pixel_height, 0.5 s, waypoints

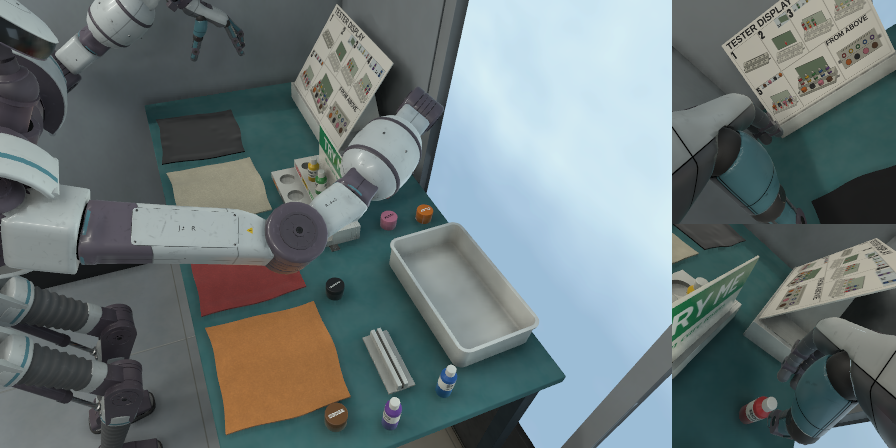R 176 836 1094, 11 99 3, -36 1 93, 40, tips 21 28 153, 30 88 155, 6 88 154. L -337 729 1468, 0 100 0, -93 0 -37, 119, tips 21 13 152, 30 -130 154, 6 -130 154. Base. Camera 968, 3 70 71, 100 -4 0

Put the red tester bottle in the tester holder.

R388161124500500500490t500505500i500495500m500495500 L216052238 B500500500
